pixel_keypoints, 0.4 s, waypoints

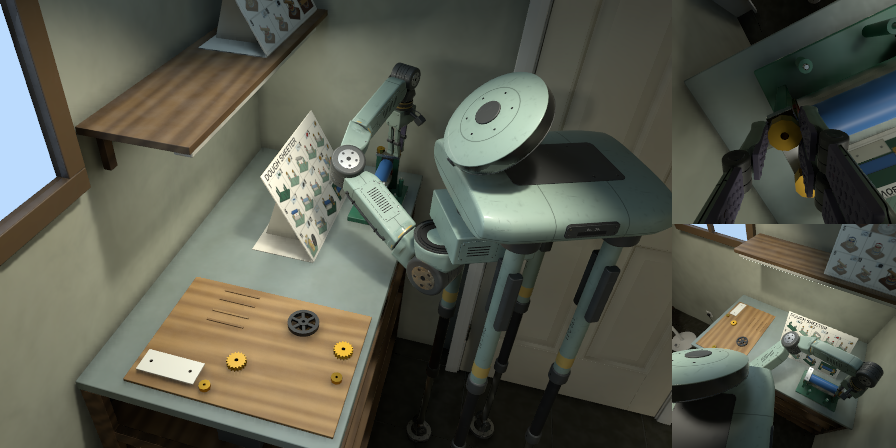R 200 -246 1825, -3 79 61, -67 44 -60, 24. Base. Camera 1082, 3 -79 -61

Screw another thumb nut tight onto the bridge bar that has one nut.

R564336500565386492555385507 B500500500
